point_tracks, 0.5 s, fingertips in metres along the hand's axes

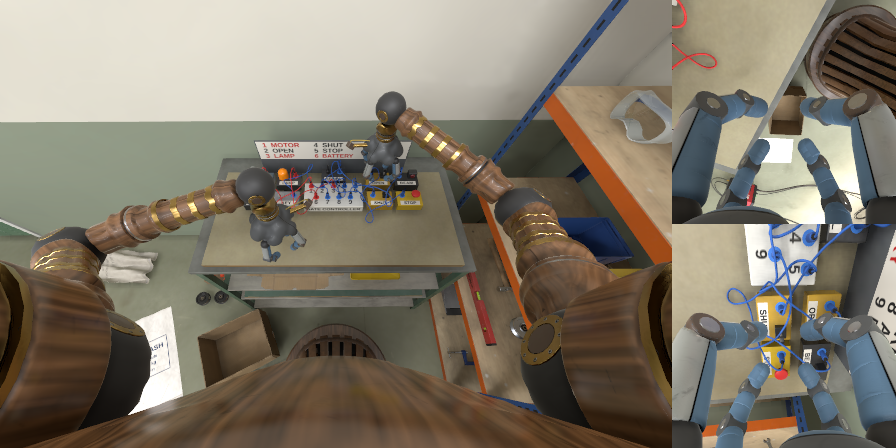R 161 -201 910, 4 40 91, 70 -66 26, 59, tips 0 -39 179, 39 0 179, 0 39 179, -39 0 179. L -173 60 761, 0 50 87, 96 25 -14, 58, tips 0 39 179, 38 0 179, 0 -39 179, -38 0 179. Base. Head 0 60. Camera 920, 0 -50 -87
0: (381.8, 148.4, 0.801)
1: (370.6, 176.5, 0.900)
2: (384.3, 163.9, 0.920)
3 thumb: (0.000, -0.039, 0.179)
4 index: (0.039, 0.000, 0.179)
5 middle: (0.000, 0.039, 0.179)
6 ring: (-0.039, 0.000, 0.179)
10: (272.1, 223.1, 0.657)
11: (292.1, 245.1, 0.756)
12: (269.4, 238.6, 0.767)
13 thumb: (0.000, 0.039, 0.179)
14 index: (0.038, 0.000, 0.179)
15 middle: (0.000, -0.039, 0.179)
16 ring: (-0.038, 0.000, 0.179)
base: (0.000, 0.000, 0.000)
head: (-0.001, 1.047)

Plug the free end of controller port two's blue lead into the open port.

done
